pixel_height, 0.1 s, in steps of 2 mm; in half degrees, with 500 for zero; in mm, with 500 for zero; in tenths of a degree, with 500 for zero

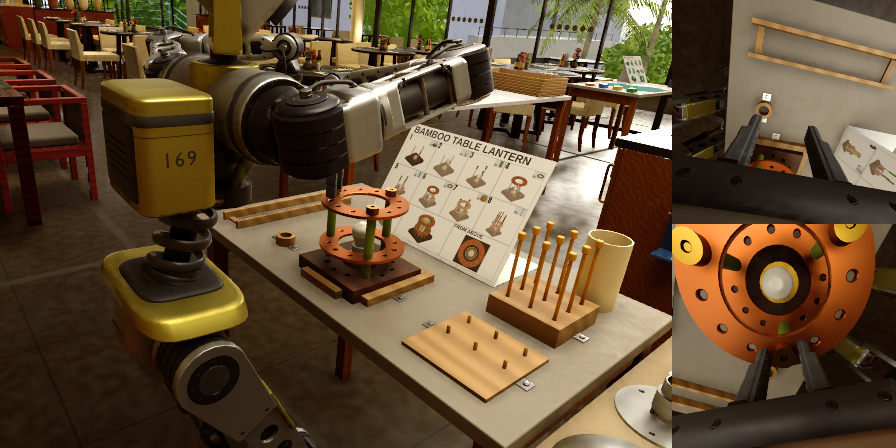R 20 353 1047, 0 100 0, -28 0 -96, 33. L -101 295 1238, 1 100 0, 79 -1 62, 51. Base. Camera 1297, 3 38 92, 100 -7 0

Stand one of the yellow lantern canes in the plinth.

R333188472500446500500 L285137501 B500500500
